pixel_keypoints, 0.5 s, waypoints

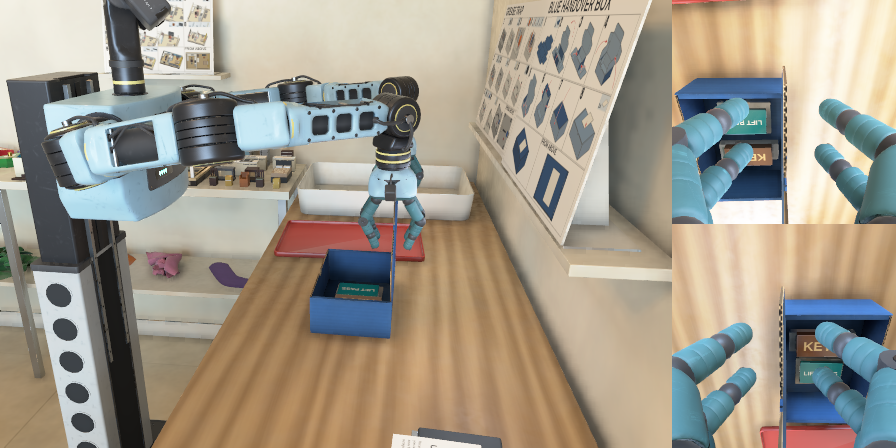R 100 24 986, 2 92 38, -99 -3 13, 42, tips 19 -29 131, 19 29 131, -19 29 131, -19 -29 131. L 141 -78 1262, 2 95 31, 99 3 -14, 47, tips 18 31 131, 19 -32 131, -19 -31 131, -19 31 131. Base. Camera 592, 1 -94 -35

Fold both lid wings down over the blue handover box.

R555449513566542513542541511t500510500i500491500m500491500r500509500 L560392508570467509549468507t500489500i500509500m500509500r500491500 B500500500
